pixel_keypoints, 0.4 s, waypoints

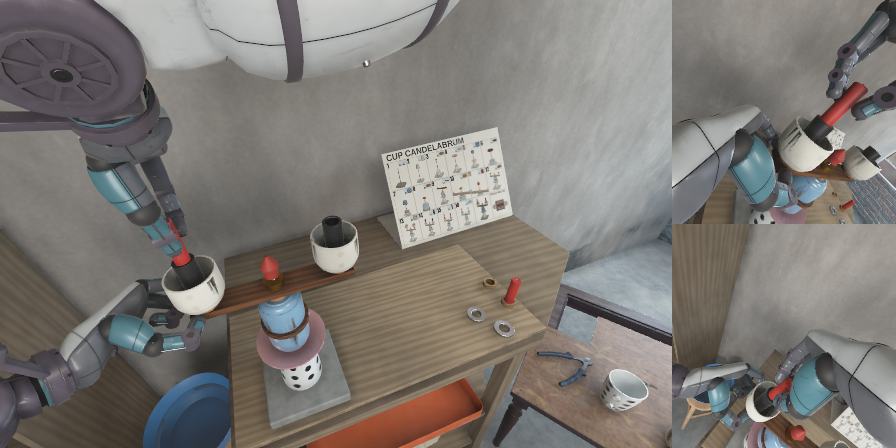R -210 11 378, 10 80 59, -46 -49 74, 16, tips 21 37 153, 34 73 154, 9 74 154. L -199 131 467, 92 6 40, 30 54 -78, 19, tips 24 -30 133, 25 -84 135, 9 -55 78. Camera 652, -10 -80 -59

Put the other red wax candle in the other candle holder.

R251267371313457374312429418t501494500i500512500m500511500 L278632500371634513371616488t500491497i502511496m500500500
